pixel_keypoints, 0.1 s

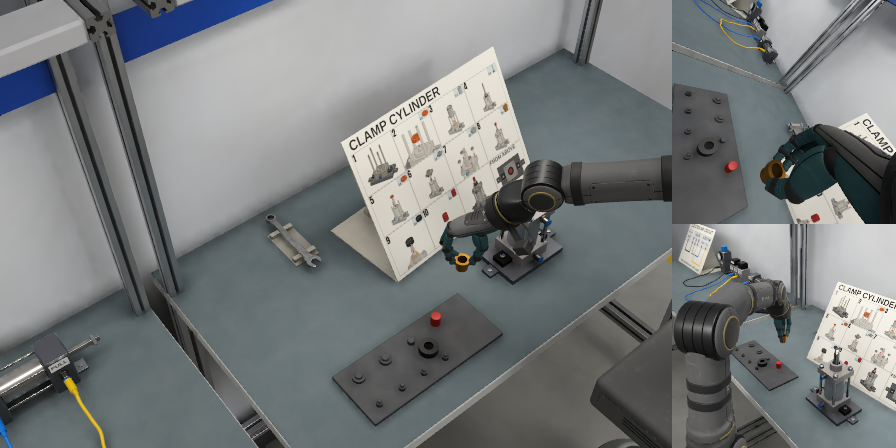R 217 58 1391, 3 69 72, -95 -21 23, 18, tips 12 24 104, 20 55 105, 5 53 105. Base. Camera 1220, -3 -69 -72

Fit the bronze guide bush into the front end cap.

R653427505653506505639500504t502518494i498490497m500492497 B500500500
